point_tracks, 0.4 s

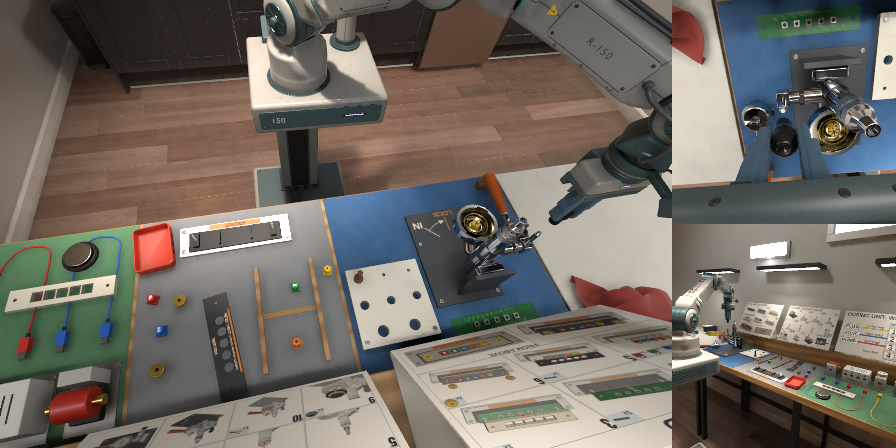R 402 -22 569, -6 50 87, -98 15 -16, 24. Base. Camera 707, 6 -50 -87
0: (621.7, 166.2, 0.465)
1: (575.7, 208.8, 0.573)
2: (554.1, 212.4, 0.566)
base: (0.000, 0.000, 0.000)

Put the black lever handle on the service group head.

0: (604.9, 179.1, 0.492)
1: (562.0, 218.0, 0.598)
2: (545.8, 220.8, 0.593)
